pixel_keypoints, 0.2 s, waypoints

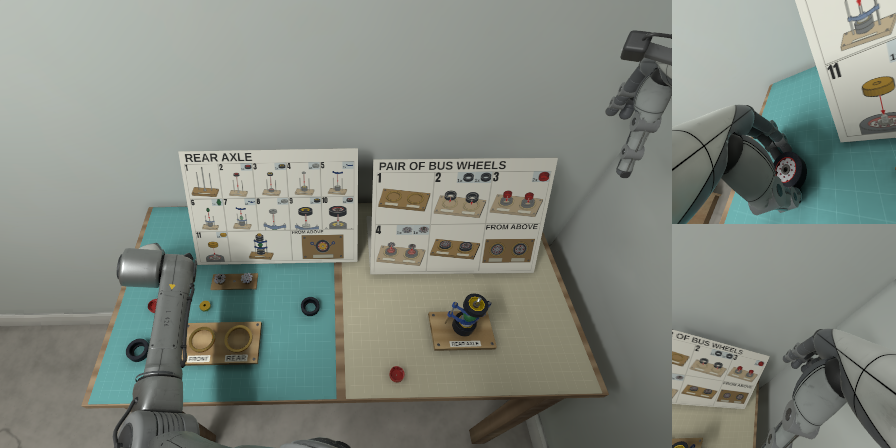R 375 -117 528, 1 60 80, 40 -73 55, 104, tips 9 -10 133, 25 112 135, 7 113 135, -11 113 131. L -432 130 1022, 1 60 80, 54 67 -51, 44, tips 13 -20 134, 25 -80 135, 7 -80 135, -11 -43 71. Base. Camera 908, -1 -60 -80

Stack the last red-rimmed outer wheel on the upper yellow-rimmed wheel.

R842237500 L312533495333582499327562491t501484497i499507499m500507499r500500497 B500500500
